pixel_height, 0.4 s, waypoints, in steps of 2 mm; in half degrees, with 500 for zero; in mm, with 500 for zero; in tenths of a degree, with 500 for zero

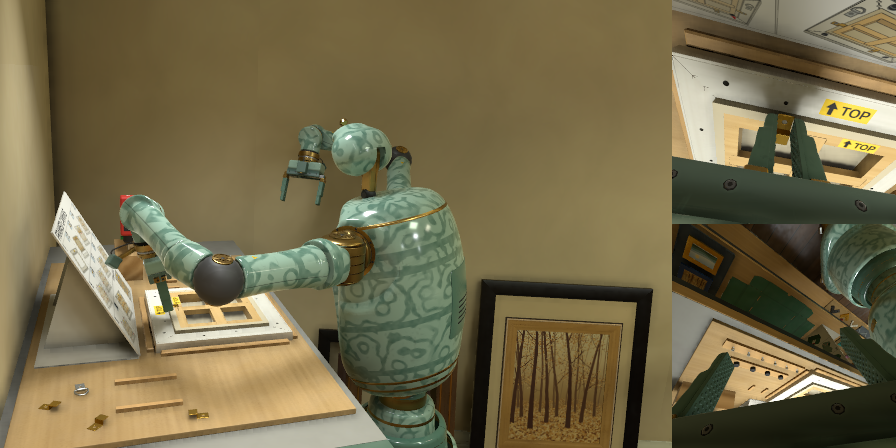R -94 368 1958, -13 92 -37, 94 0 -34, 110. L -347 497 1304, 22 97 8, -35 0 94, 15. Base. Camera 1450, 1 22 98, 100 -5 0

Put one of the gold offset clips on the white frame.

R299198541 L164313466500500500485 B500500500
